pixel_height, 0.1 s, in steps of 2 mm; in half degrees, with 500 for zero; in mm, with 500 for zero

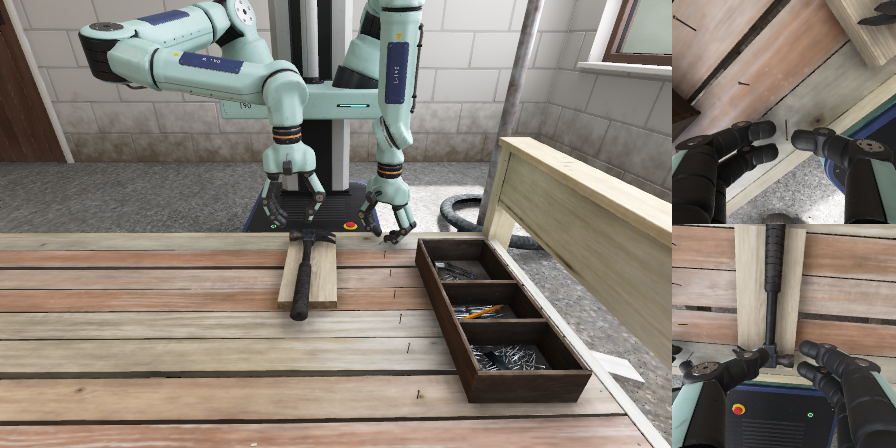R -97 356 701, 2 100 0, -100 2 -2, 36, tips 0 -30 177, 15 29 178, -15 29 178. L 130 455 768, 0 100 0, -79 0 61, 15, tips 0 20 159, 15 -18 160, -15 -18 160. Camera 823, 0 48 88, 100 0 0

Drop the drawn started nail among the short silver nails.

R281200246501500501501t500500500i500500500m500500501 L383238181500500500499t500500500i500501500m500500500
